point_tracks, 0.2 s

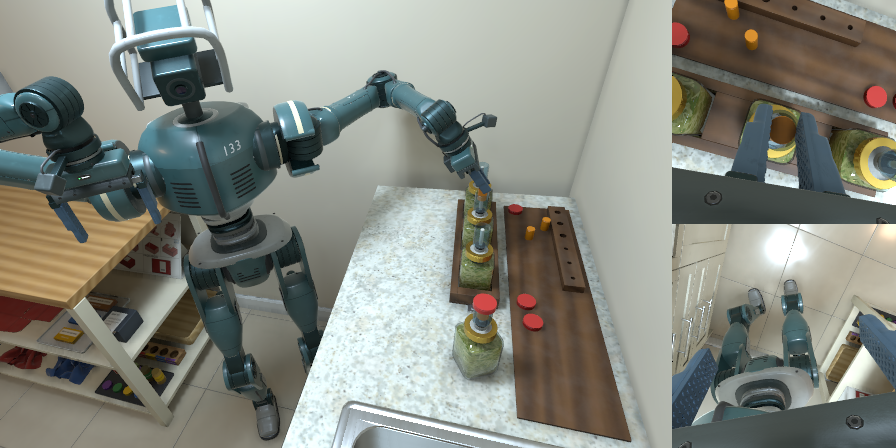R -366 1 661, 11 78 61, -95 26 -16, 110. L 357 -95 945, 63 67 39, -19 62 -76, 20. Base. Camera 761, -11 -78 -61
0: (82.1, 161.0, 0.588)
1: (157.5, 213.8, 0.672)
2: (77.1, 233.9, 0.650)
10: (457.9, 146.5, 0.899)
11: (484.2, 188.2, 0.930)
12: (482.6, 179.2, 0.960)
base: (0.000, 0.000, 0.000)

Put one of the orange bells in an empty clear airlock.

10: (457.6, 149.6, 0.903)
11: (483.6, 189.8, 0.939)
12: (482.4, 183.0, 0.961)
